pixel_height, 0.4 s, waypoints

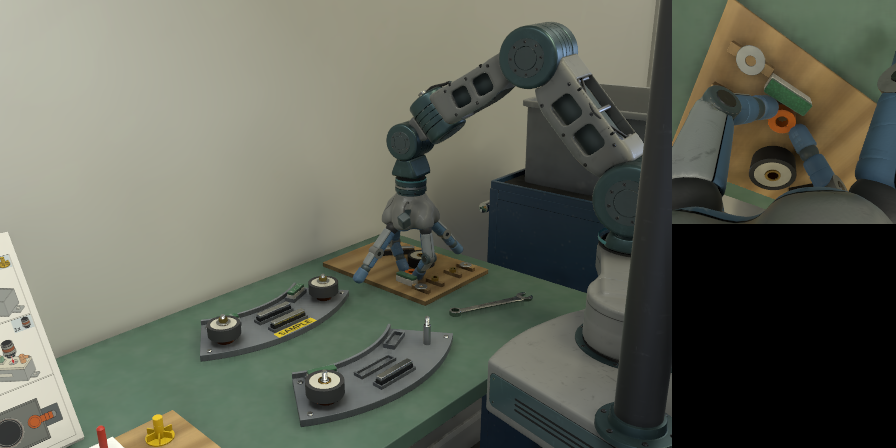R 127 553 1271, 0 100 0, -53 0 85, 22, tips 0 -21 157, 122 0 140, 0 21 157, -122 0 140. Camera 582, -1 34 94, 100 4 0

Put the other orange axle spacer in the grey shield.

R410248073503501501484t500510495i488500509m500486493r511500509
